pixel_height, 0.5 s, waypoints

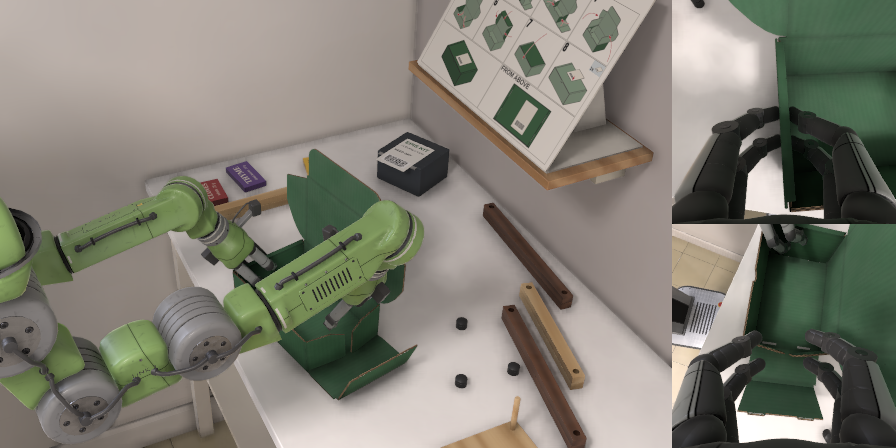R 5 992 1127, -29 87 39, 69 -9 72, 47, tips 18 -32 147, 18 32 147, -18 31 147, -18 -31 147. L -139 1078 1319, 49 82 30, 53 -1 -85, 3, tips 19 9 144, 18 -10 144, -18 -8 144, -18 11 142. Base. Camera 1125, 0 59 81, 100 0 0

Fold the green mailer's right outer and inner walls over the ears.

R374349112465594539501i500500500m500500500r500499500 L262270044499500499497t500474483i500537475m500535475r500470482 B500500500
